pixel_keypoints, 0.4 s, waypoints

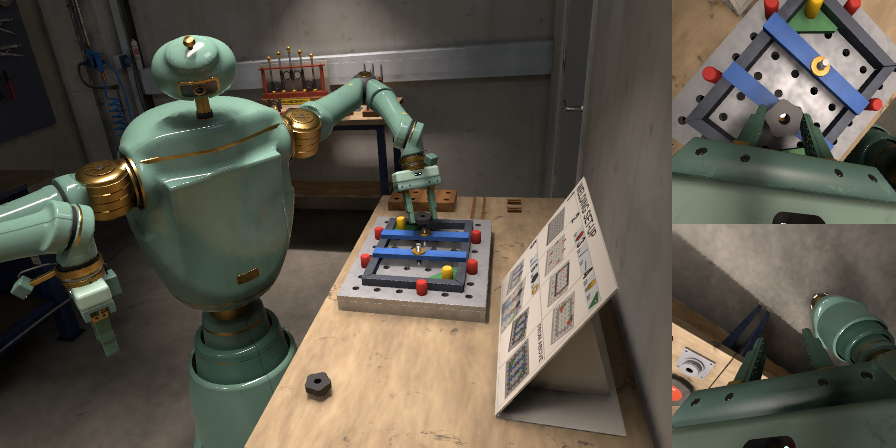R -385 194 872, 11 90 41, -59 -28 76, 50. L 218 -18 1309, 18 98 1, -98 17 -14, 47. Base. Camera 674, -10 -90 -42

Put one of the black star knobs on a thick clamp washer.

R249579500 L578419503575491504597485503 B500500500
